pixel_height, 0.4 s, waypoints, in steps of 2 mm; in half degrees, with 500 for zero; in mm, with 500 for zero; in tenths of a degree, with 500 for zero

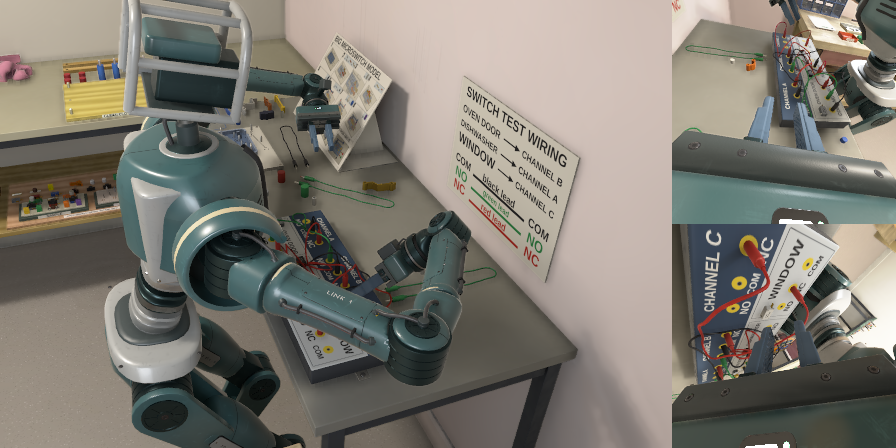R 72 799 937, -71 70 5, -41 -35 -84, 27. L -10 753 1437, 17 35 -92, -98 0 -18, 27. Base. Camera 1750, 2 57 82, 100 -3 0

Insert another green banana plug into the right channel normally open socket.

R380276475433551500500 L322145498500500499500 B500500500
